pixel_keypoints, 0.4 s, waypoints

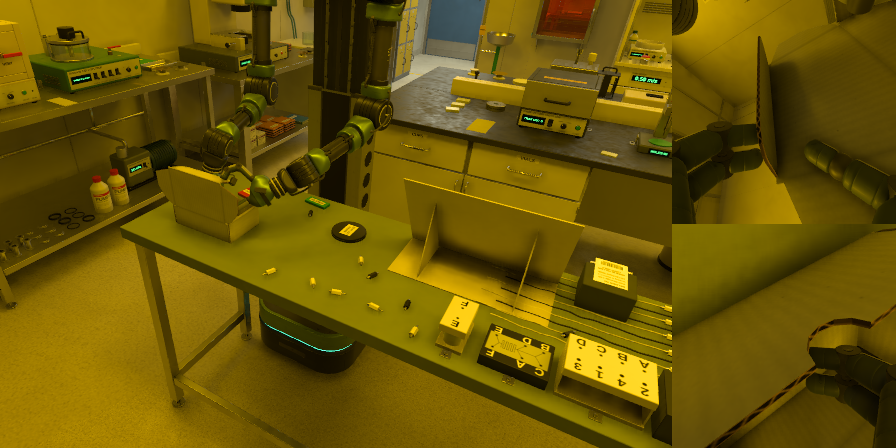R -376 -18 1430, 14 99 0, 67 -9 -73, 30, tips 0 -23 127, 12 24 131, -12 24 130. L -325 -109 1269, -99 -14 -8, -14 99 -1, 32, tips 0 25 131, 12 -24 130, -12 -24 130. Base. Camera 1608, 4 -85 -52

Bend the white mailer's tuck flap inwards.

R377439509377496516388493502t500473508i500499499m500499500 L426452500381458501385426501t500504500i500505498m500500500 B500500500
